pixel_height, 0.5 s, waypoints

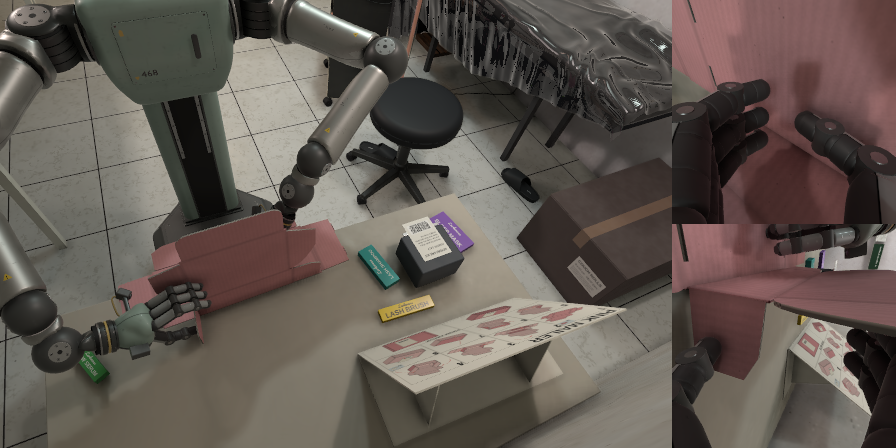R -230 811 335, 82 35 45, 25 -93 26, 100, tips 0 -60 145, 23 55 146, 0 57 147, -23 57 147. L -142 872 475, -46 77 -44, 75 60 26, 20, tips 0 18 142, 23 -20 147, 0 -20 147, -23 -20 147. Base. Camera 898, 6 81 58, 100 -7 0

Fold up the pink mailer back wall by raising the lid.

R190317094514500508511t500495500i500510501m500505500r500505500 L250272009501500499536t500535506i500501499m500501499r500501499 B500500500
